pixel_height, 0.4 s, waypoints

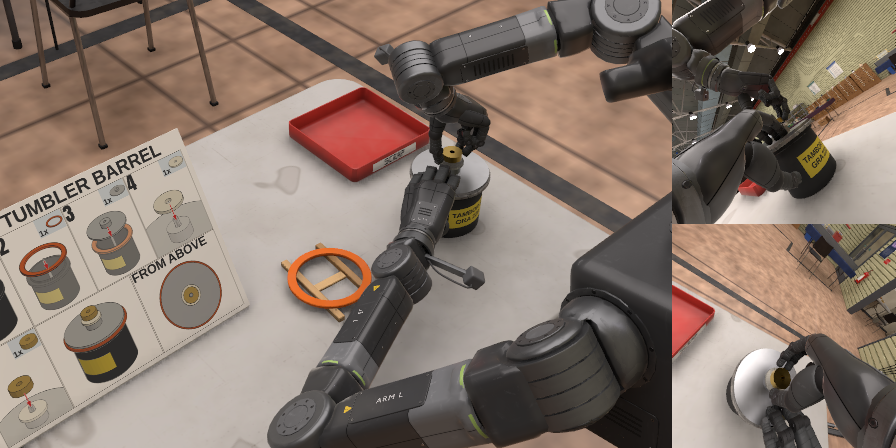R 199 919 1239, 0 100 0, 83 0 55, 35, tips 15 20 125, 24 69 126, 7 70 125, -10 40 63, -21 39 57. L 186 977 1169, 25 60 76, -20 80 -57, 60, tips 15 -9 125, 21 -84 125, 5 -85 125, -13 -85 122, -27 -87 109. Base. Camera 1062, 0 66 75, 100 -1 0

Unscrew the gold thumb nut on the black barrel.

R451150142499450499492t500504499i500497500m500498501r500500503l500501502 L443213064494499501485i499510500m501528493r500500500 B500500500
